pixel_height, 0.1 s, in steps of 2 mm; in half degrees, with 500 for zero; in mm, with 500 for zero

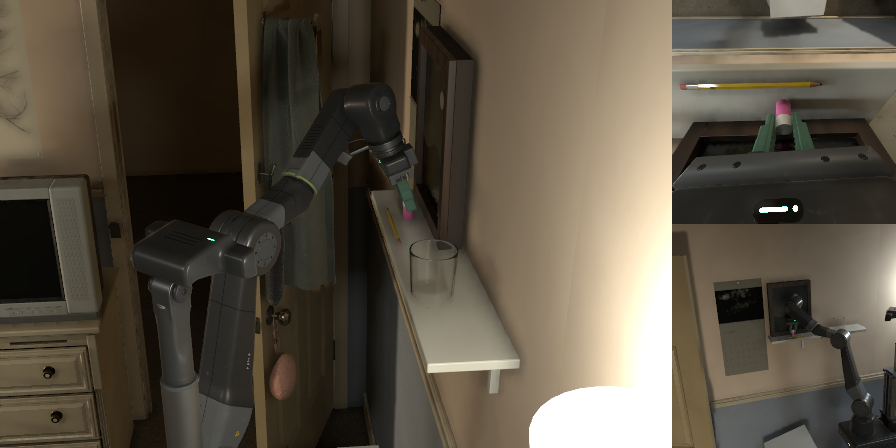R 144 663 1562, 35 93 6, -17 0 99, 21. Camera 2156, 0 41 91, 100 0 0

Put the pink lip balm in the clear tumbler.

R407192756503499496479
